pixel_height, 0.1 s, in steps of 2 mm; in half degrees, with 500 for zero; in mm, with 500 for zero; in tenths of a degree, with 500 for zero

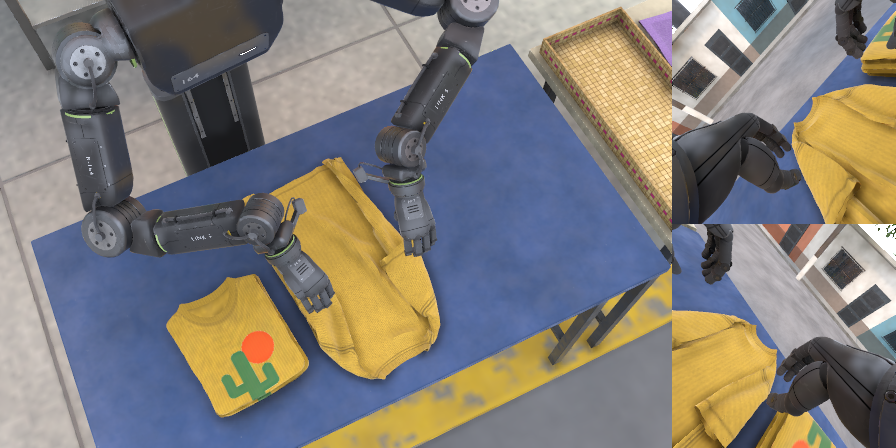R -89 1343 519, 4 100 -4, 71 -5 -70, 25, tips 13 21 105, 18 58 105, 3 58 105, -11 58 102, -23 60 92. L 81 1344 618, 1 100 -5, -25 5 97, 25, tips 13 -20 104, 18 -58 105, 3 -58 105, -10 -58 102, -23 -60 91. Base. Camera 2268, -4 90 44, 100 4 0

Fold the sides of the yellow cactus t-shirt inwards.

R307279464504499504499t500500500i500500500m500500500l500501500 L399229463504501501499t500500500m500500500r500500500
